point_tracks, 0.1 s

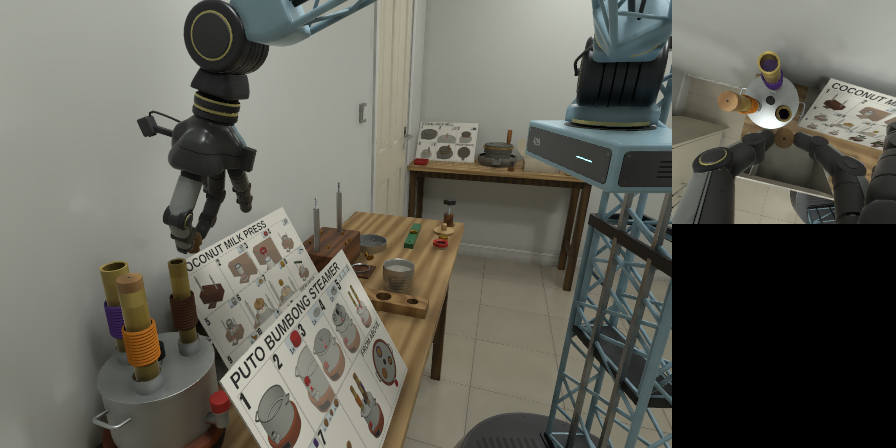R -214 13 626, -28 88 37, 17 -33 93, 22, tips 0 -24 175, 30 126 156, 0 22 176, -30 126 155. Base. Camera 605, -1 -94 -34
0: (206.7, 156.2, 0.582)
1: (186.2, 236.5, 0.607)
2: (199.9, 226.6, 0.646)
3: (0.000, -0.024, 0.175)
4: (0.030, 0.126, 0.156)
5: (0.000, 0.022, 0.176)
6: (-0.030, 0.126, 0.155)
base: (0.000, 0.000, 0.000)

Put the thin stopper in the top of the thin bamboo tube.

0: (193.6, 160.1, 0.587)
1: (176.5, 237.7, 0.619)
2: (185.8, 231.3, 0.644)
3: (0.000, -0.019, 0.174)
5: (0.000, 0.015, 0.175)
